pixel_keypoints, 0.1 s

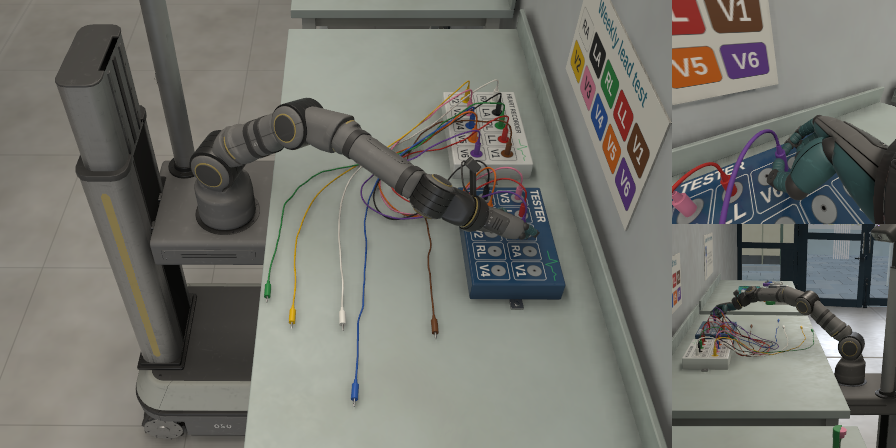R 351 3 1356, 54 4 84, 71 50 -49, 3, tips 16 28 91, 15 49 92, 5 38 54. Base. Camera 1917, -1 -69 -72

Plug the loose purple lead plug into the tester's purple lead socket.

R663495505683494503691501505t501504498i501496498m500500500 B500500500
